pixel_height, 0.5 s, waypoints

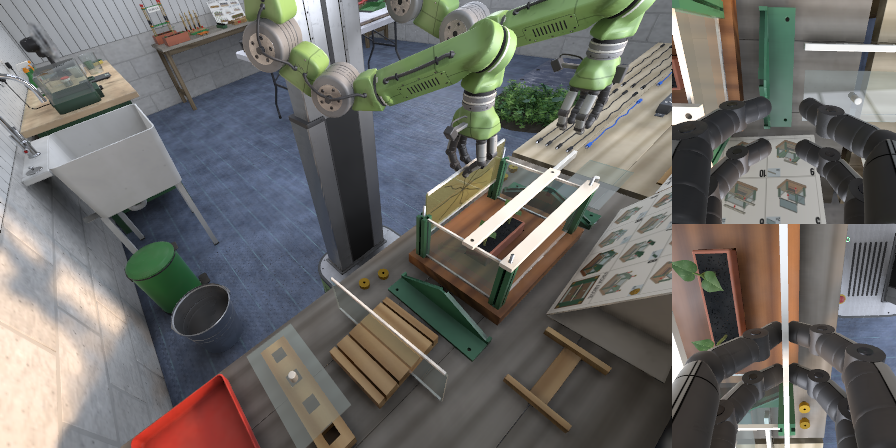R 239 447 614, 0 100 0, -61 0 79, 0, tips 18 -5 146, 18 8 146, -18 8 146, -18 -6 146. L 506 422 695, 0 100 0, 79 0 61, 20, tips 18 18 147, 18 -17 147, -18 -17 146, -18 17 146. Base. Camera 661, -11 68 73, 99 17 0

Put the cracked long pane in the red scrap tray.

R472140285t500527482i500462474m500464475r500534475 L575123240500500500501t500500500i500500500m500500500r500500500 B500500500
